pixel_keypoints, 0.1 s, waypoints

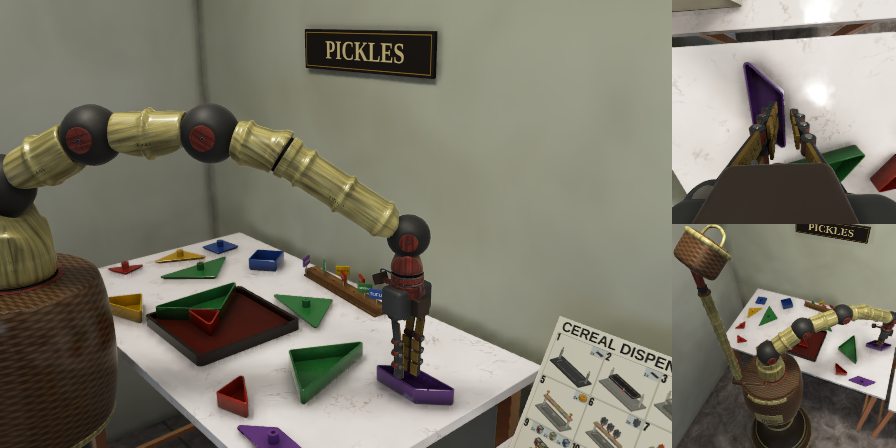R 139 286 1316, 1 95 32, -78 21 -60, 20. Base. Camera 757, -1 -95 -31

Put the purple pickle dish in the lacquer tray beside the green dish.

R569631501574706501560716501 B501500500
